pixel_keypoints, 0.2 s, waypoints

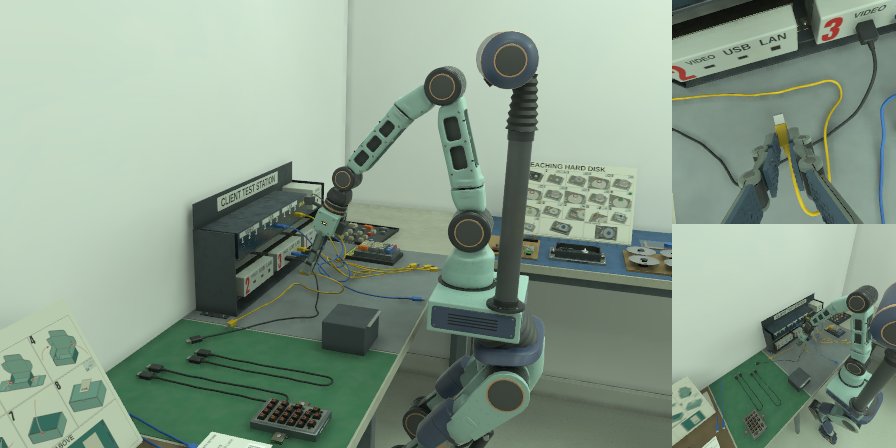R -73 117 1885, -37 86 36, 31 -25 92, 13. Base. Camera 1536, 2 -96 -27

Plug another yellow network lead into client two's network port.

R473506518456561521458558515 B500500500
